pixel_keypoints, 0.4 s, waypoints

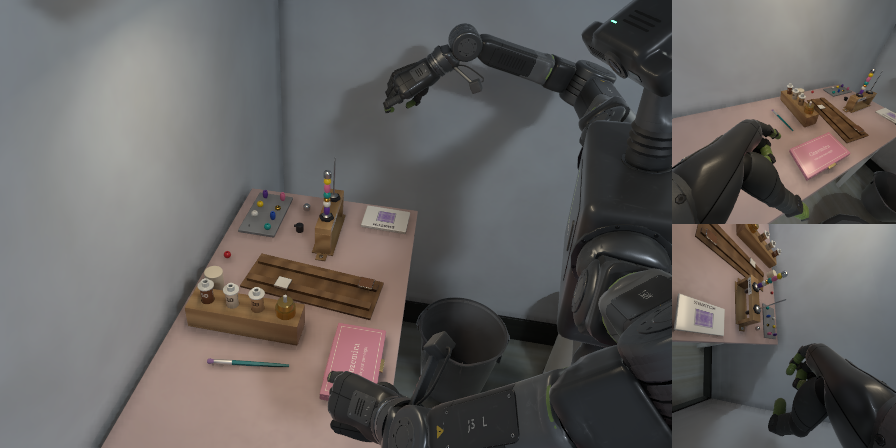R 153 -282 1377, -29 43 85, -85 30 -44, 23, tips 16 20 106, 17 73 107, 6 44 74, -10 40 66, -22 39 60. L 49 241 806, 21 26 94, 93 25 -27, 72, tips 15 12 123, 15 -106 123, 7 -44 74, -10 -41 66, -22 -39 60. Base. Camera 824, 3 -80 -60

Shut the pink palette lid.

done
